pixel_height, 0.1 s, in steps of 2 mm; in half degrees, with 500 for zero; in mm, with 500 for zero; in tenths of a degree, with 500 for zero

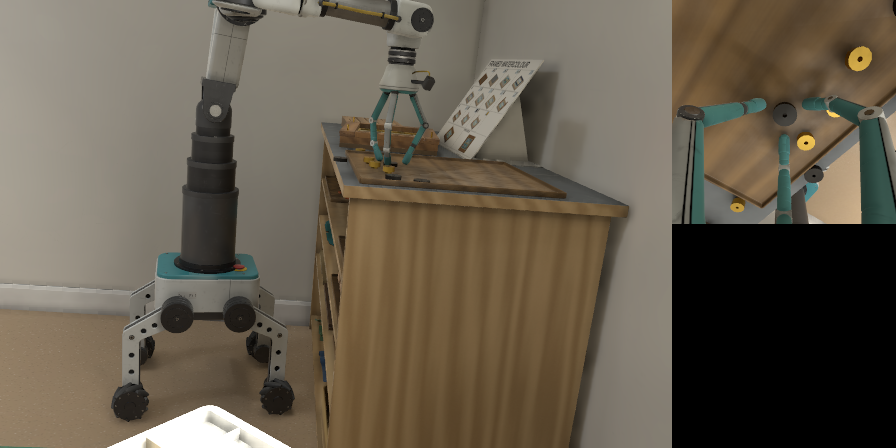R 139 195 1464, 0 100 0, -97 0 -22, 52, tips 0 -32 199, 28 16 200, -28 17 199. Base. Camera 1016, 2 23 97, 100 -8 0

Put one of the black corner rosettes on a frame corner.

R390160408500500500483t500510498i487493497m512493497 B500500500
